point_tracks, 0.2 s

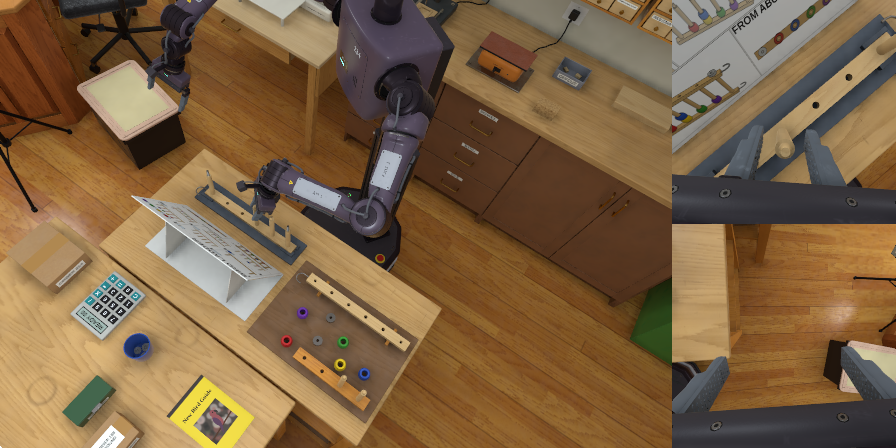R -546 -411 1541, -41 51 76, -80 -59 -3, 110. L -259 -42 1531, -43 48 77, -17 -88 45, 40. Base. Camera 2326, 9 -47 -88
0: (170.9, 67.1, 1.451)
1: (181.8, 107.5, 1.544)
2: (148.8, 83.2, 1.539)
10: (266.0, 190.0, 1.439)
11: (253.1, 201.9, 1.544)
12: (255.0, 218.1, 1.517)
base: (0.000, 0.000, 0.000)

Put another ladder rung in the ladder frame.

0: (170.9, 67.1, 1.451)
1: (181.8, 107.5, 1.543)
2: (148.8, 83.2, 1.539)
10: (265.5, 184.4, 1.411)
11: (252.4, 196.9, 1.516)
12: (254.3, 213.3, 1.490)
